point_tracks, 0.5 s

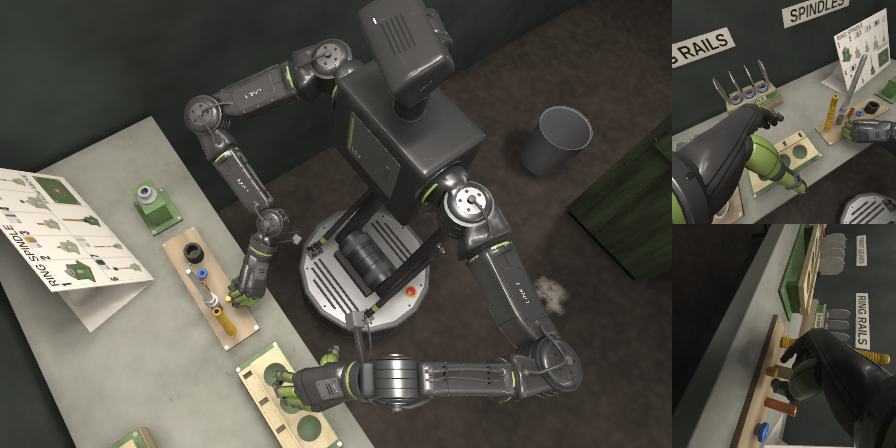R -252 178 1181, -74 44 51, 27 88 -38, 16, tips 15 25 124, 15 68 125, 6 43 75, -10 41 66, -21 39 59. L -55 261 884, -23 0 97, 90 -38 21, 96, tips 15 12 123, 21 -106 124, 4 -106 125, -13 -107 122, -28 -104 102. Base. Camera 2005, 5 -41 -91
0: (265.7, 275.6, 1.121)
1: (232.3, 287.6, 1.188)
2: (235.0, 301.2, 1.175)
3: (0.015, 0.025, 0.124)
4: (0.015, 0.068, 0.125)
5: (0.006, 0.043, 0.075)
6: (-0.010, 0.041, 0.066)
7: (-0.021, 0.039, 0.059)
10: (318.3, 384.2, 0.767)
11: (333.7, 349.3, 0.896)
12: (276.8, 376.9, 0.871)
13: (0.015, 0.012, 0.123)
14: (0.021, -0.106, 0.124)
15: (0.004, -0.106, 0.125)
16: (-0.013, -0.107, 0.122)
17: (-0.028, -0.104, 0.102)
base: (0.000, 0.000, 0.000)

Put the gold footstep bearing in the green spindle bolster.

0: (260.8, 278.9, 1.131)
1: (228.0, 290.6, 1.198)
2: (230.6, 304.1, 1.185)
4: (0.015, 0.069, 0.125)
10: (318.1, 384.3, 0.767)
11: (333.5, 349.4, 0.896)
12: (276.7, 376.9, 0.871)
